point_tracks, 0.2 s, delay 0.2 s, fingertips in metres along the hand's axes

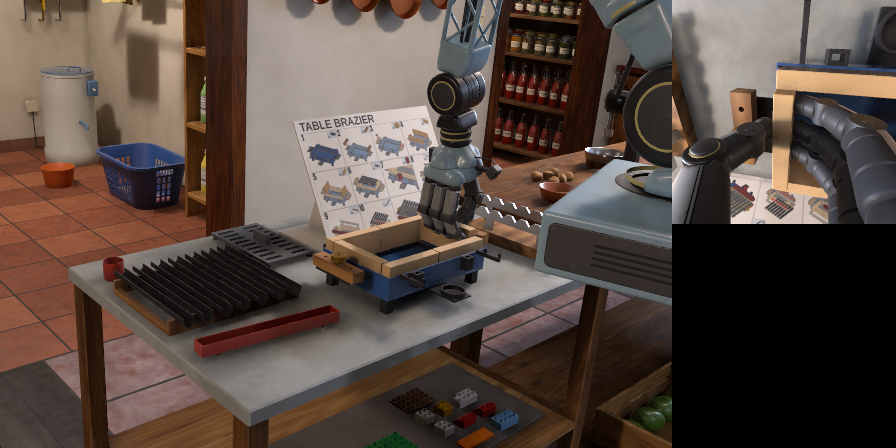R 240 2 1523, 6 90 43, -76 32 -57, 15, tips 0 -21 175, 30 18 178, 0 18 178, -30 18 178. Base. Camera 599, 5 -94 -33
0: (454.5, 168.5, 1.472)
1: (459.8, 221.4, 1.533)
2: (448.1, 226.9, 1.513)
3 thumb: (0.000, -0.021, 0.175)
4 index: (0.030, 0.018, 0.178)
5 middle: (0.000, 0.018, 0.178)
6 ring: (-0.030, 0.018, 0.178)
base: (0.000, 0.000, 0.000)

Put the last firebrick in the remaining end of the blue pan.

0: (455.9, 174.6, 1.479)
1: (457.6, 228.8, 1.534)
2: (450.8, 231.8, 1.522)
3 thumb: (0.000, -0.006, 0.170)
4 index: (0.030, 0.007, 0.175)
5 middle: (0.000, 0.006, 0.174)
6 ring: (-0.030, 0.008, 0.174)
